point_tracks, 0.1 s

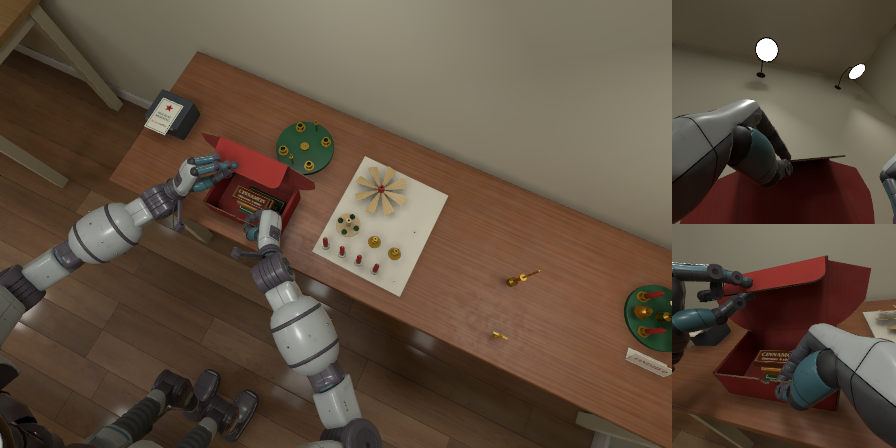R -252 -3 1240, -61 -7 79, 44 -86 26, 0, tips 21 47 153, 27 63 154, 9 55 79. L -280 -156 1138, 94 -27 19, -6 44 90, 0, tips 20 -46 152, 25 -64 154, 9 -56 78. Base. Camera 2057, 0 -29 -96
0: (268.8, 225.2, 1.146)
1: (247.3, 225.0, 1.238)
2: (250.7, 219.2, 1.243)
3: (0.021, 0.047, 0.153)
4: (0.027, 0.063, 0.154)
5: (0.009, 0.055, 0.079)
10: (185.8, 176.4, 1.115)
11: (231.4, 167.2, 1.147)
12: (230.2, 163.1, 1.129)
13: (0.020, -0.046, 0.152)
14: (0.025, -0.064, 0.154)
15: (0.009, -0.056, 0.078)
base: (0.000, 0.000, 0.000)

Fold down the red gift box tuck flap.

0: (268.9, 225.2, 1.147)
1: (247.5, 225.1, 1.240)
2: (250.9, 219.3, 1.245)
3: (0.020, 0.047, 0.153)
4: (0.026, 0.063, 0.154)
10: (186.2, 175.9, 1.119)
11: (231.8, 167.1, 1.153)
12: (230.7, 162.8, 1.135)
13: (0.020, -0.045, 0.152)
14: (0.025, -0.065, 0.154)
15: (0.008, -0.056, 0.079)
